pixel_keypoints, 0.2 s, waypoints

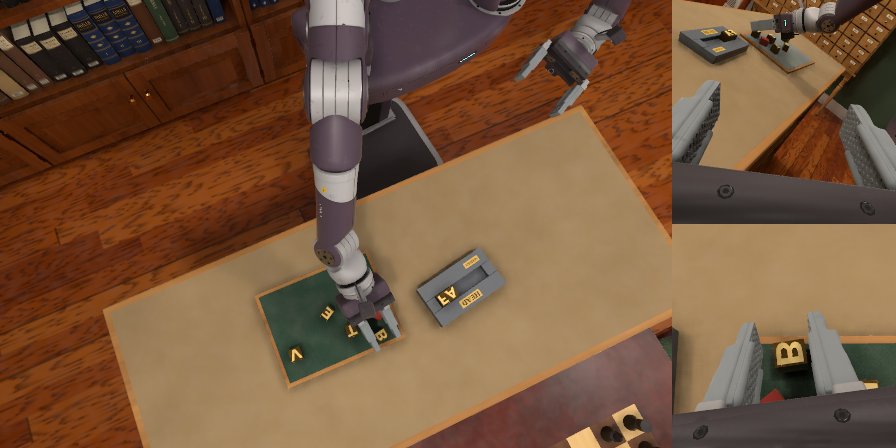R 94 220 884, 42 82 39, -85 50 -14, 37. L 411 -264 909, -64 76 -12, -74 -65 -15, 94. Base. Camera 959, -1 -27 -96

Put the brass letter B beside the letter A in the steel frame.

R522598509560654509533680508 L736240500683274500721332500 B500500500
